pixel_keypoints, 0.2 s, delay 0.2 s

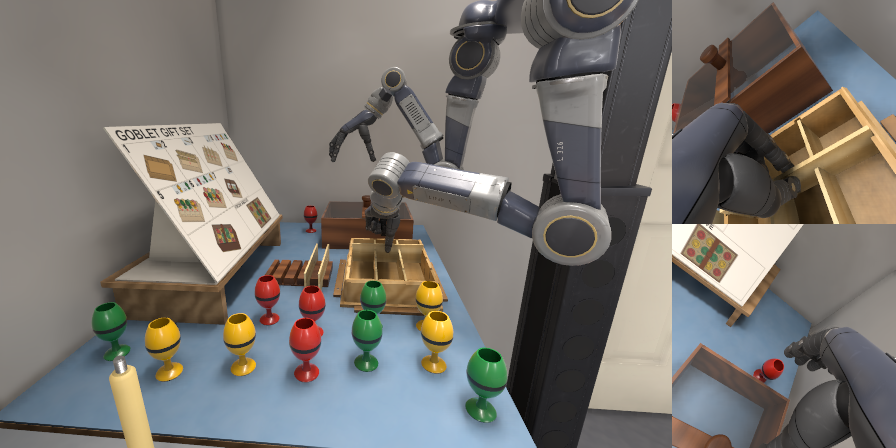R 51 -197 982, 1 95 31, -100 -2 9, 96, tips 15 -12 123, 21 106 124, 4 106 125, -13 107 122, -28 104 102. L 128 53 819, 2 92 39, -5 39 -92, 0, tips 15 -38 124, 16 -52 126, 7 -44 69, -10 -40 61, -21 -40 55. Base. Camera 364, -1 -95 -30

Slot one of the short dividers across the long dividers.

R516337500 L552469505551541501550534509t501491497i502509497m500500500r500500500l501500500 B500500500
